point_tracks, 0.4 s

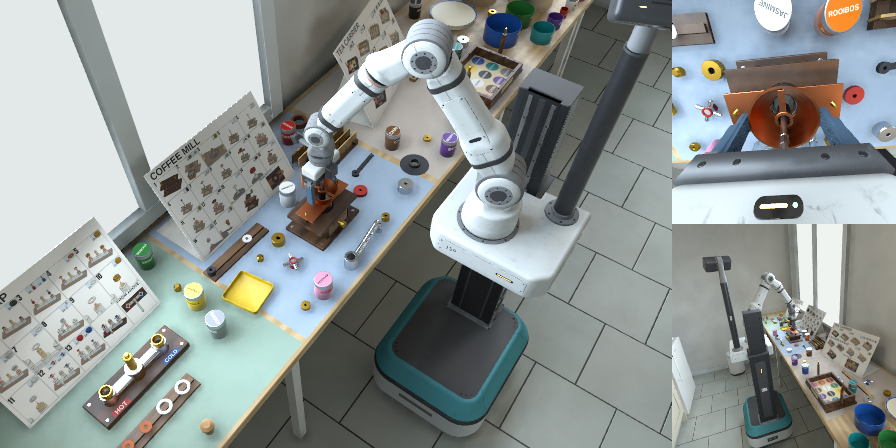R -39 -98 1694, 1 63 78, 59 -63 50, 89. Base. Camera 1410, 0 -62 -78
0: (319.9, 158.0, 1.601)
1: (309.2, 200.3, 1.667)
2: (332.6, 176.7, 1.722)
base: (0.000, 0.000, 0.000)

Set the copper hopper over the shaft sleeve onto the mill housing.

0: (319.9, 158.0, 1.601)
1: (308.0, 201.6, 1.664)
2: (333.9, 175.4, 1.725)
